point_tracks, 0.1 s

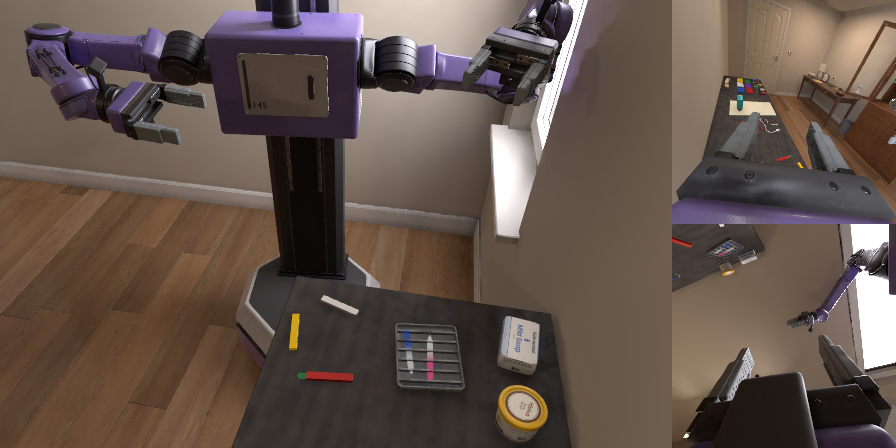R -262 -187 865, 97 20 -14, 24 -74 63, 94. L 224 -196 699, -56 63 -54, -83 -39 40, 66. Camera 735, -1 -76 -65
0: (122.8, 105.1, 0.882)
1: (170.3, 136.5, 0.829)
2: (198.6, 97.5, 0.901)
10: (523.0, 47.2, 0.764)
11: (465.0, 75.7, 0.716)
12: (523.3, 92.8, 0.682)

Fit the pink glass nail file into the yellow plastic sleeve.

0: (122.8, 105.2, 0.882)
1: (170.4, 136.7, 0.829)
2: (198.6, 97.6, 0.901)
10: (505.8, 86.3, 0.780)
11: (452.2, 126.4, 0.735)
12: (509.6, 143.4, 0.706)
